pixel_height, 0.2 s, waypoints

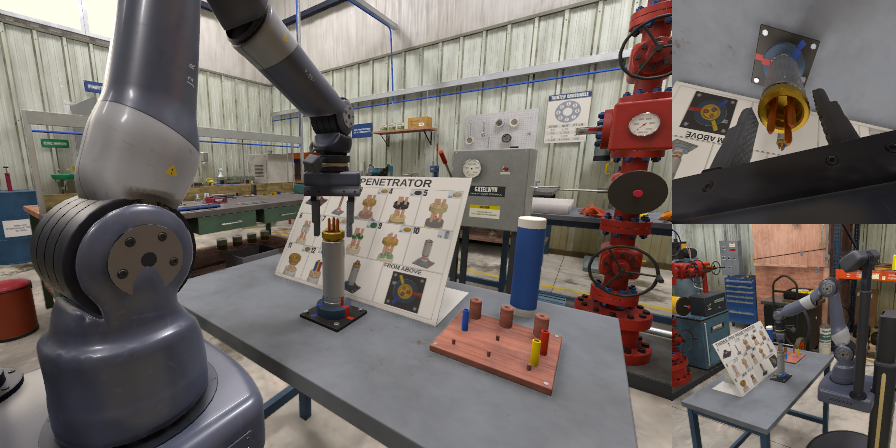R -7 129 633, 0 100 1, -99 0 14, 56. Base. Camera 319, 0 18 98, 100 1 0

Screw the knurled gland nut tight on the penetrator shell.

R332229190499445499500 B500500500
